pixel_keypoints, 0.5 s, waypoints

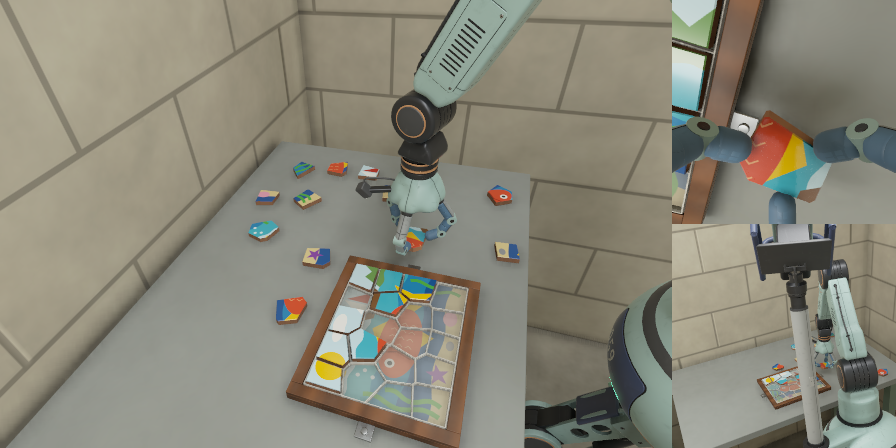R 142 27 786, 5 76 64, 51 -57 64, 43, tips 0 -30 133, 26 14 133, -26 14 133. Base. Camera 580, -5 -77 -64

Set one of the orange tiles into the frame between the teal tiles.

R566485414567582423559552422t500504499i491496496m510497496
